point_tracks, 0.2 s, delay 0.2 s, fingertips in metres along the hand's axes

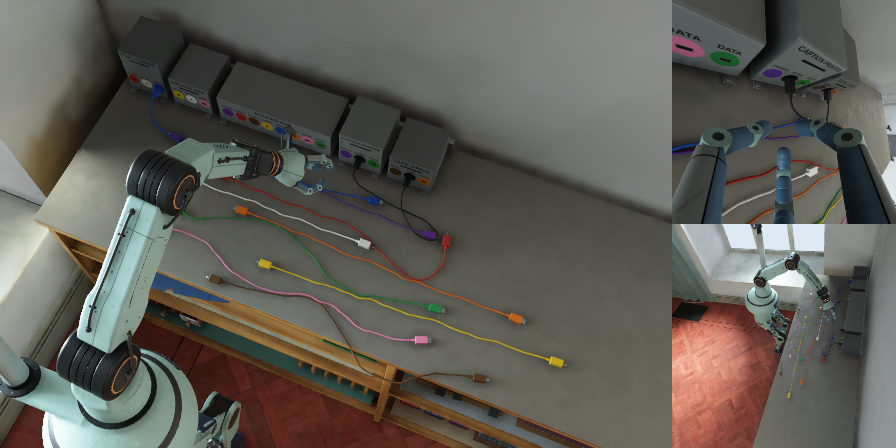R -36 -130 1834, 72 8 69, 56 52 -65, 32, tips 0 -24 146, 21 12 146, -21 12 147. Base. Camera 2512, 0 -43 -90
0: (284.4, 165.1, 1.751)
1: (315.2, 166.8, 1.850)
2: (326.4, 176.6, 1.817)
3 thumb: (0.000, -0.024, 0.146)
4 index: (0.021, 0.012, 0.146)
5 middle: (-0.021, 0.012, 0.147)
base: (0.000, 0.000, 0.000)

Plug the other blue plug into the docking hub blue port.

0: (317.3, 177.6, 1.763)
1: (347.8, 182.6, 1.859)
2: (357.5, 193.7, 1.824)
3 thumb: (0.000, -0.023, 0.146)
